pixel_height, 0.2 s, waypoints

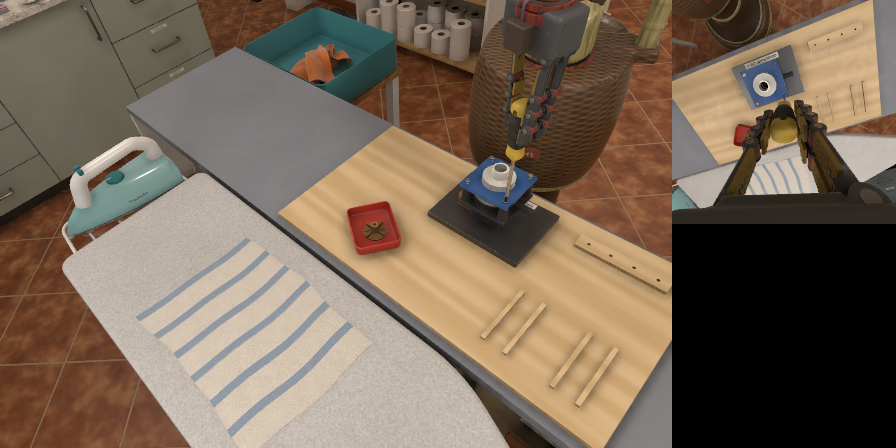R 223 460 578, 1 100 0, 46 -1 -89, 31. Camera 747, -9 75 66, 99 12 0

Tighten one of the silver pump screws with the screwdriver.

R522122286501613499491
